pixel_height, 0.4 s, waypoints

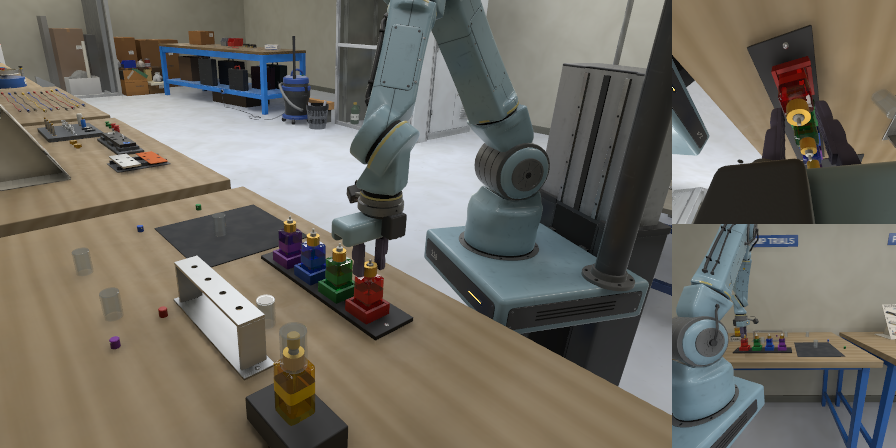R 71 351 666, 0 100 1, -82 0 -58, 31. Base. Camera 448, 1 40 92, 100 -2 0

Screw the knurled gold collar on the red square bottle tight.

R370259097500408499500 B500500500
